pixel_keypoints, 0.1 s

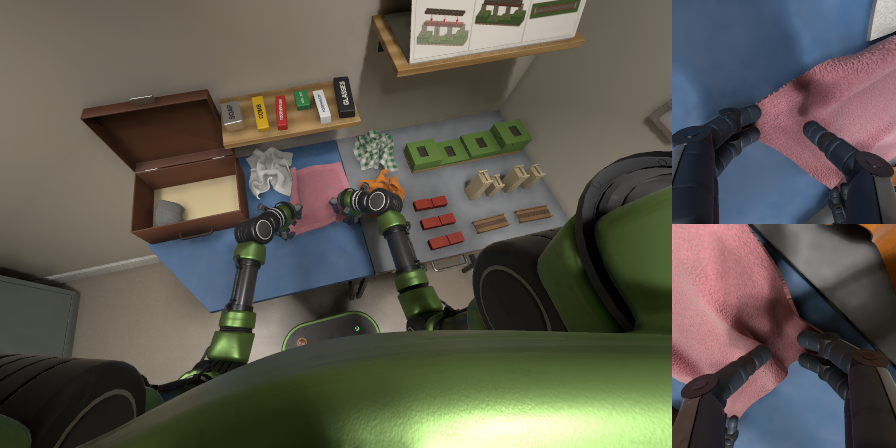R 20 -34 944, -23 27 94, 82 57 4, 25, tips 0 -21 145, 12 21 145, -12 21 146. L -139 -1 924, 14 18 97, 50 -86 8, 40, tips 0 27 146, 12 -30 148, -12 -30 147. Base. Camera 869, 0 -41 -91

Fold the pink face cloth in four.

R515467503499477502511491503t500500500i500502501m500502501 L446490505463488504452514503t500500500i500496501m500491502 B500500500
